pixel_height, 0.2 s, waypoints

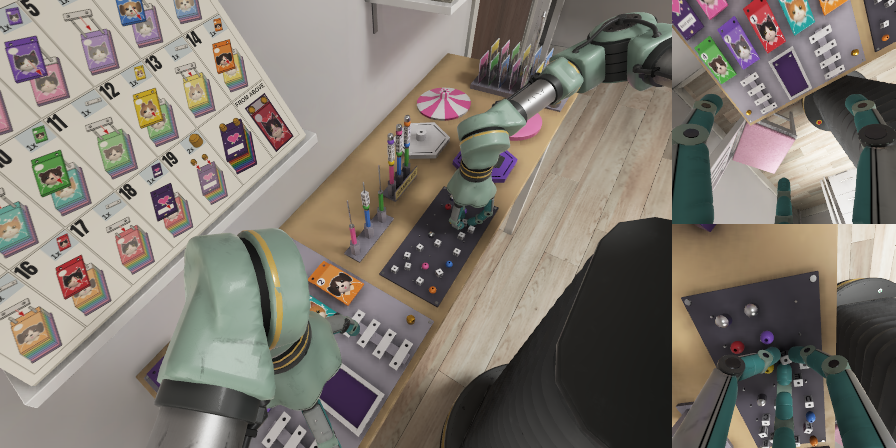R 200 682 511, 0 100 0, 23 0 -97, 12, tips 0 -13 147, 13 7 148, -12 7 148. L -90 442 110, 0 100 0, 60 0 80, 142, tips 0 82 147, 71 -41 147, -71 -41 147. Camera 699, -11 79 61, 99 14 0

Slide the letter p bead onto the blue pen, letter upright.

R464217023500501500488t500505497i493496495m508495495 L311384257
